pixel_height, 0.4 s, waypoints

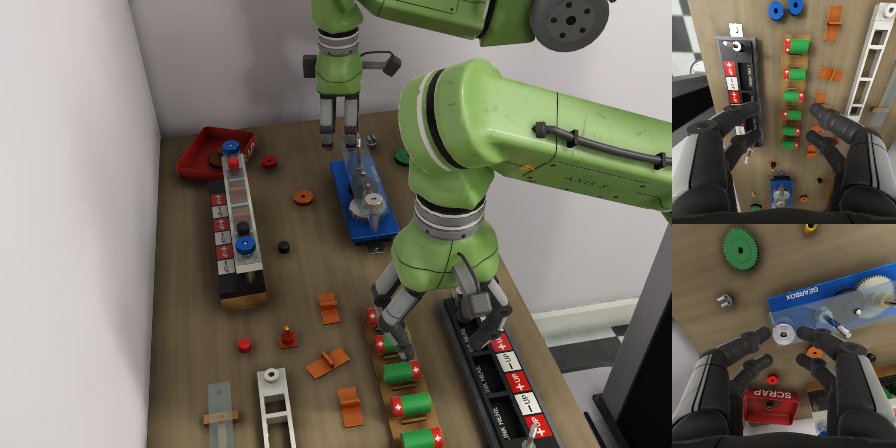R -11 595 896, 0 100 0, -7 0 -100, 28, tips 19 -22 146, 18 22 146, -18 22 147, -18 -22 146. L 86 533 441, 0 100 0, -99 0 -17, 55, tips 18 36 146, 18 -36 146, -18 -36 147, -18 36 146. Base. Camera 683, -2 66 75, 100 3 0

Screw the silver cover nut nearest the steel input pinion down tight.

R340133088500504500491t500504500i500495500m500495500r500504500 L436330150500499500499t500500500m500500500 B499500500
